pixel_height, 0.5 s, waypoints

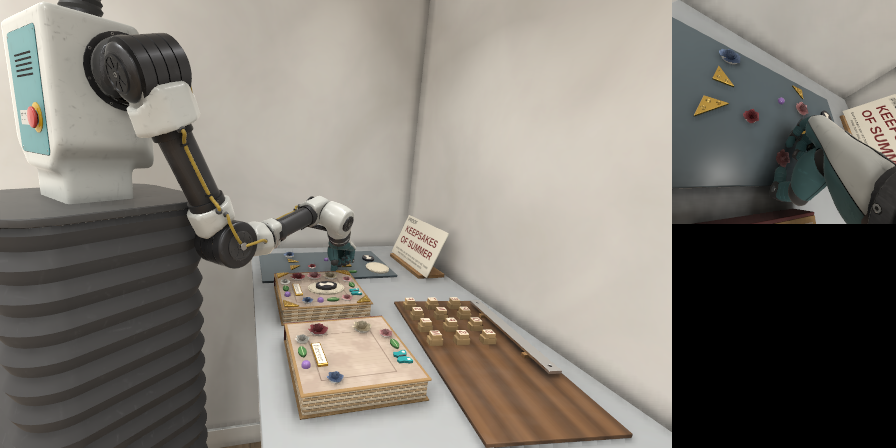R 18 392 1012, 0 100 0, 16 0 99, 19, tips 17 24 107, 17 71 108, 6 44 75, -10 40 66, -21 39 59. Base. Camera 398, 1 23 97, 100 -5 0

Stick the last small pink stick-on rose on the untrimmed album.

R334274003500500500493t501505500i501495500m500500500r500500500l500500500 B500500500
